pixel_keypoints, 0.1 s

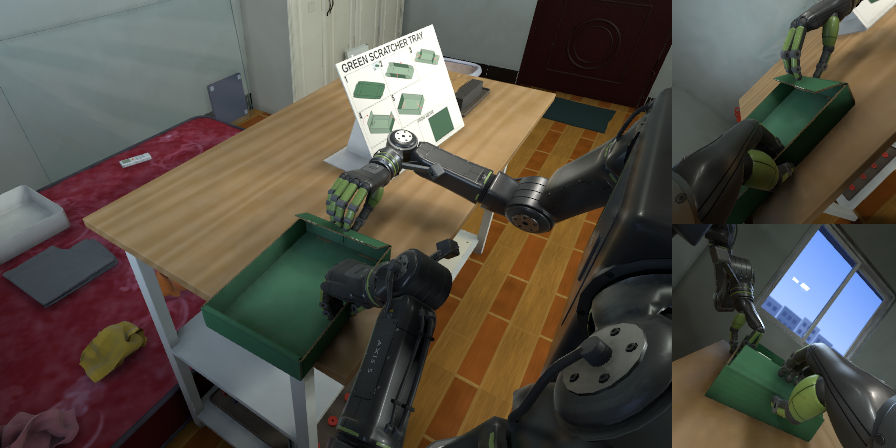R 29 3 858, -40 92 2, -44 -17 -88, 29, tips 15 26 124, 21 71 126, 4 69 125, -13 69 121, -28 71 109. L 24 140 747, -10 70 71, 67 57 -47, 0, tips 16 -40 123, 21 -53 126, 3 -49 125, -12 -46 121, -28 -49 109. Base. Camera 1384, 0 -78 -63

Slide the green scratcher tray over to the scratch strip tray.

R534419486518506501508506508t500500500i500497500m500499500r500500500l500500500 L523559505517632503509620503t500465480i497529484m501507497r501502499l500500500 B500500500
